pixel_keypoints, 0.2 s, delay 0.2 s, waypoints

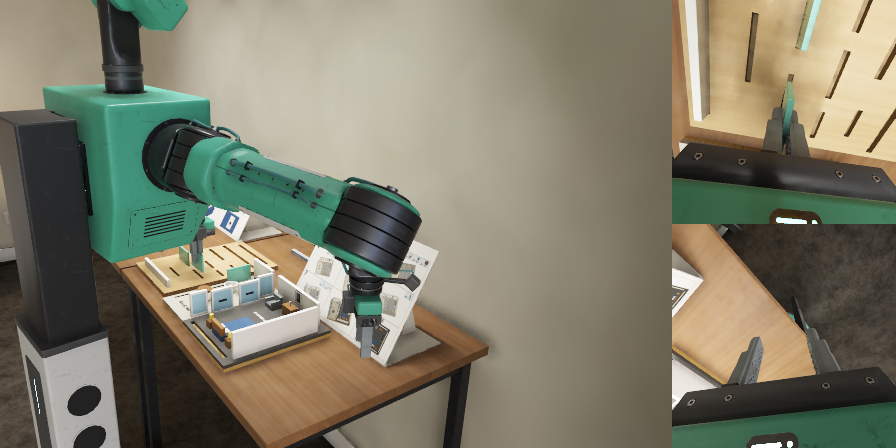R 55 242 1133, -3 94 33, 10 33 -94, 52. L -430 106 1725, -2 94 34, 78 -20 60, 5. Base. Camera 757, 3 -94 -33

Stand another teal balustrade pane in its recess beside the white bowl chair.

R529597499524662500529690500 L360489483366543484361546486 B501500500
